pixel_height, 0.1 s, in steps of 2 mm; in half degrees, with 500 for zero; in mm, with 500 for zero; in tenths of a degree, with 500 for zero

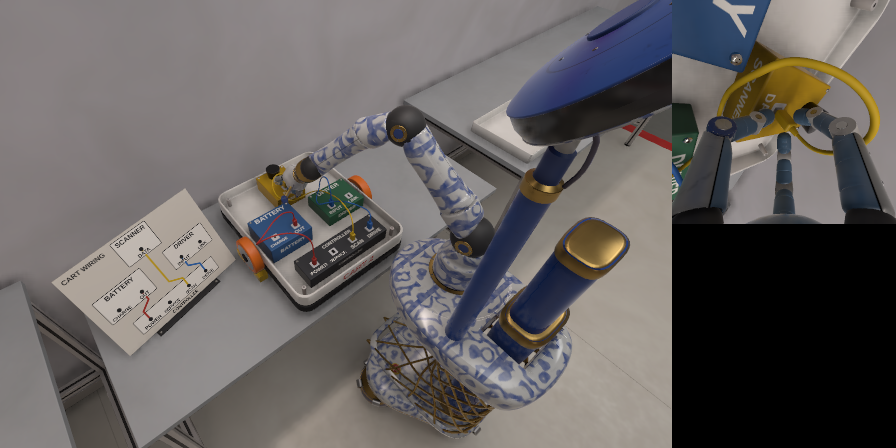R -169 922 967, -42 75 52, -47 -67 58, 26, tips 0 -21 147, 18 11 147, -18 11 146. Base. Camera 1824, 1 76 64, 100 -1 0

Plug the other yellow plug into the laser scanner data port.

R286182451499500499499t500500500i500500500m500501500
